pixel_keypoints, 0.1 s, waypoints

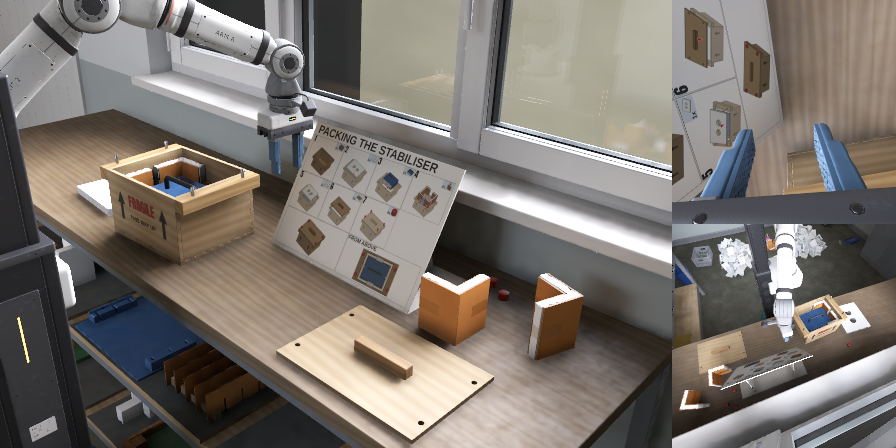R -104 -126 1488, 0 90 44, -75 29 -59, 46. Base. Camera 758, 1 -90 -44

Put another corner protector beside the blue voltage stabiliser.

R448330500462406499438417499 B415500503
